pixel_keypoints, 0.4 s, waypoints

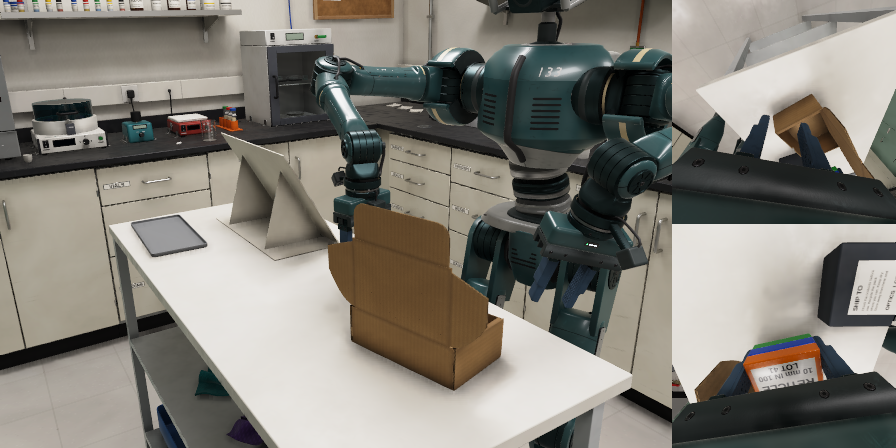R 53 58 1129, 3 94 33, 72 -25 65, 75. L 312 101 839, -21 82 53, -98 -19 -9, 40. Base. Camera 555, -3 -95 -32

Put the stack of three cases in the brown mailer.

R576490408559598410590575412 L751502500 B500500500
